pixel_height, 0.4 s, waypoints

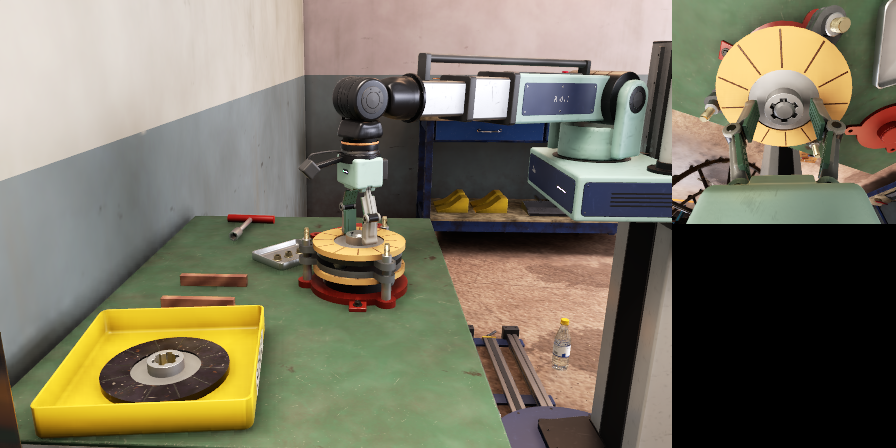R 39 300 965, 0 100 0, -44 0 90, 62. Base. Camera 401, 0 28 96, 100 0 0

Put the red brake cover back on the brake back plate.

R359212135500499501511 B500500500
